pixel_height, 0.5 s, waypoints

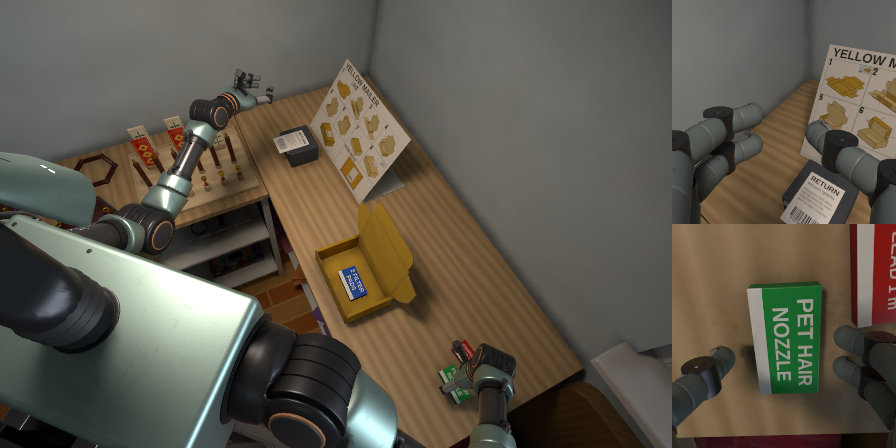R 366 1041 124, 0 100 -3, 91 1 42, 66, tips 0 -42 145, 12 41 147, -12 41 147. L -187 727 882, 42 31 85, 87 14 -48, 28, tips 0 23 146, 12 -22 146, -12 -22 146. Base. Camera 1082, 3 86 50, 100 -4 0

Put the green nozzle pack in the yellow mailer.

R453382017500500500497t500503500i500497500m500497500 L261085356500500500499t500499500i500500500m500501500 B500500500
